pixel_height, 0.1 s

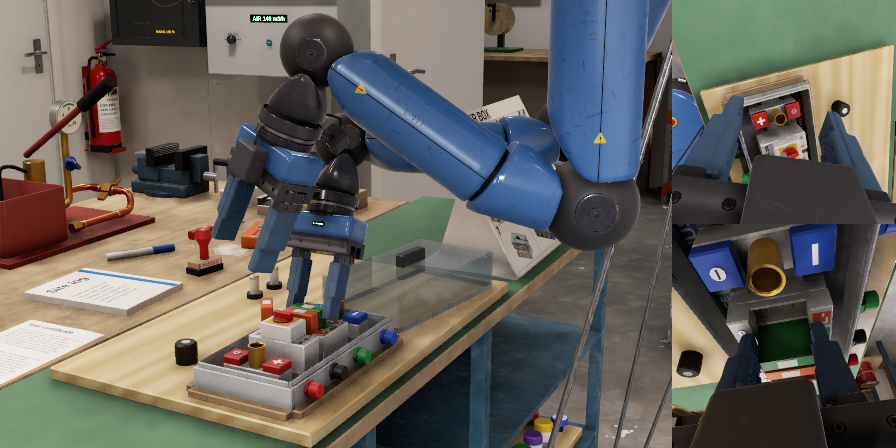R -36 410 1174, -19 92 -34, 87 0 -49, 44. L -103 274 994, -37 93 5, -59 -28 75, 65. Base. Camera 498, 0 25 97, 100 1 0

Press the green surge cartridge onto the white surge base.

R312321069502500499490 L240245223500500500500 B500500500
